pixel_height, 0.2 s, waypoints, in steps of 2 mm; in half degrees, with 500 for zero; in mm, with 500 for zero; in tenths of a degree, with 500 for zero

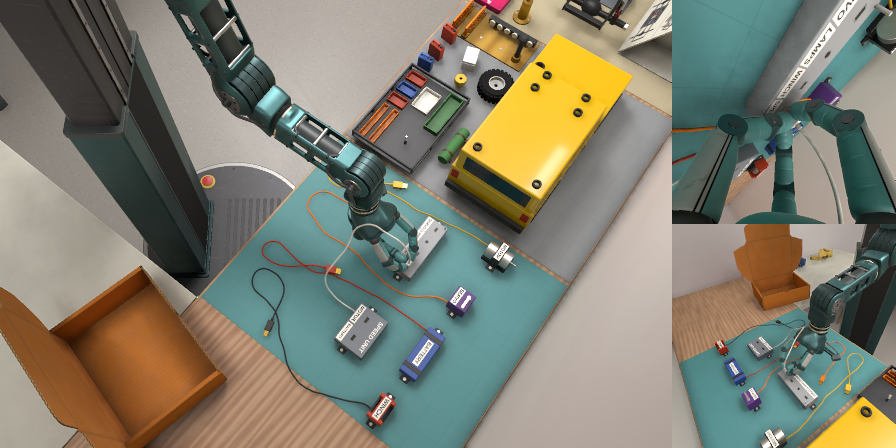R 133 1214 441, 55 68 -49, 57 -73 -38, 6, tips 0 1 146, 14 8 152, -14 8 152. Base. Camera 2056, 0 92 39, 100 0 0

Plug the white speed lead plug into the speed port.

R400256424500500500501t500497500i501501499m500501499 B500500500
